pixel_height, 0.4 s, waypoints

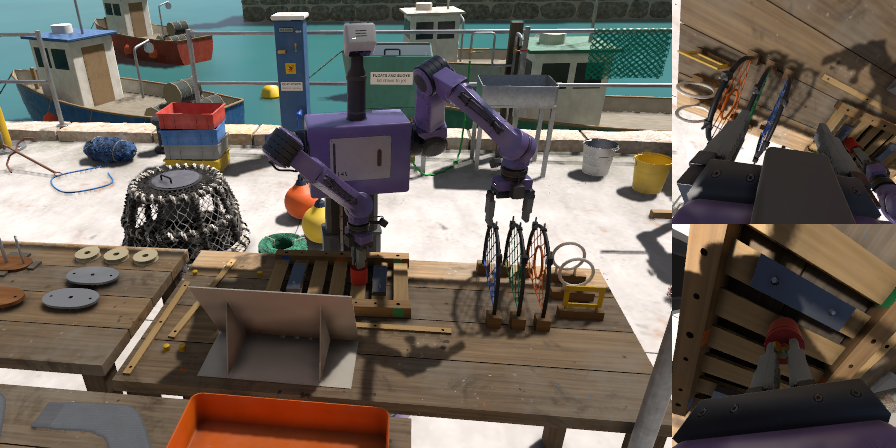R 51 936 1514, 0 100 0, 52 0 -85, 17. L 456 686 1326, 0 100 0, -99 0 -12, 94. Base. Camera 1033, -1 46 89, 100 2 0

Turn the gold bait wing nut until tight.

R358262097499613500483 L506217347500500500500 B500500500
